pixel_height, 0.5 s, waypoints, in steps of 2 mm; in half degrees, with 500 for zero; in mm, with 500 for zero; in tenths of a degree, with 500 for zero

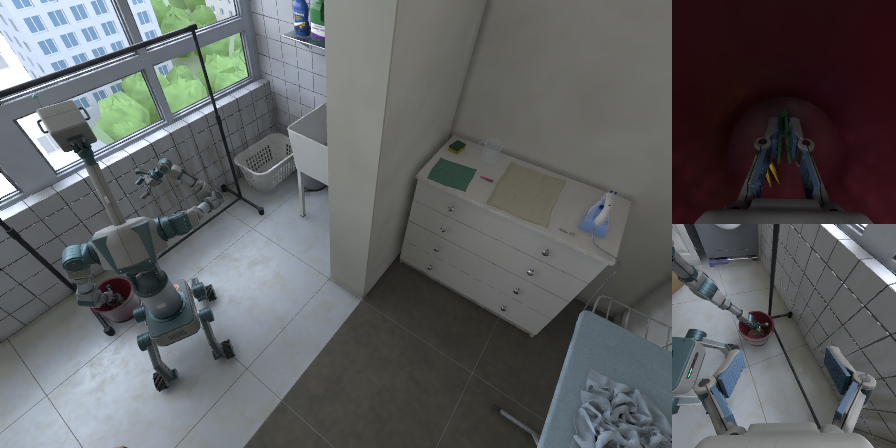R -1103 1310 1421, -76 57 -30, -48 -19 85, 96. L -1455 2072 1154, -21 90 37, 87 -1 50, 12. Base. Camera 2117, 0 75 67, 100 0 0

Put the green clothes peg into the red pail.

R139190403500500500500 L120301020499500501488 B500499500
